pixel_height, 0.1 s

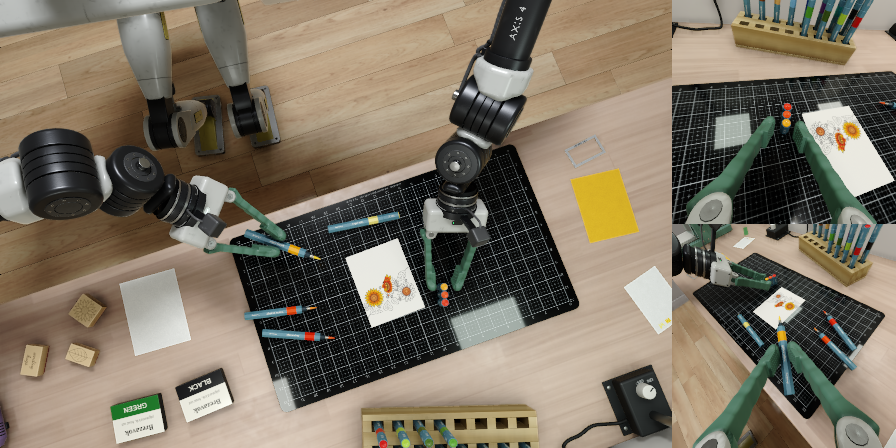R -108 771 79, 69 68 -25, -35 0 -94, 12. L 197 868 18, 0 64 -77, -100 0 0, 30. Camera 899, 0 99 14, 100 0 0

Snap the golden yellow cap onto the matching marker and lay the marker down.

R271241127500500500488 L443280028500500500500
